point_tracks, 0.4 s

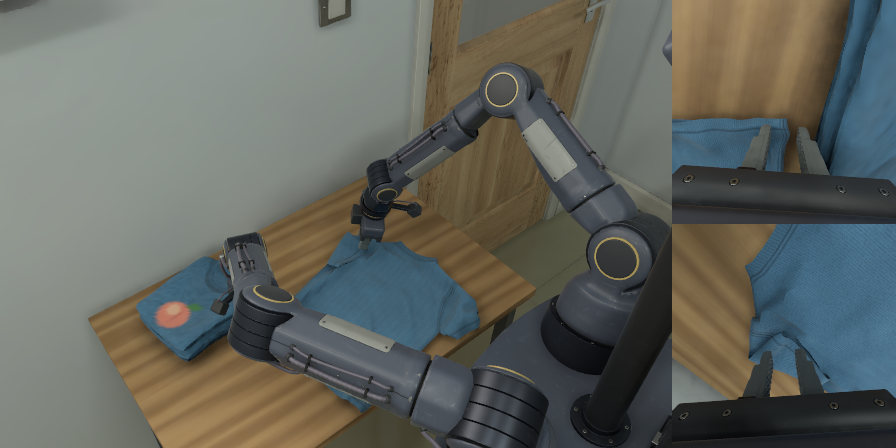R 65 35 1472, -15 56 82, -1 83 -56, 25. L -165 215 1341, 3 72 69, -73 -45 51, 30. Base. Camera 1105, -2 -72 -69
0: (373.0, 208.3, 1.374)
1: (362.4, 229.7, 1.484)
2: (362.7, 245.9, 1.459)
10: (251.1, 286.7, 1.258)
11: (250.4, 317.2, 1.353)
12: (265.9, 329.5, 1.328)
base: (0.000, 0.000, 0.000)

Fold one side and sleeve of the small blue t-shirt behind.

0: (368.3, 203.1, 1.388)
1: (364.0, 229.4, 1.494)
2: (359.6, 243.8, 1.466)
10: (251.1, 286.7, 1.258)
11: (250.4, 317.1, 1.353)
12: (266.0, 329.5, 1.328)
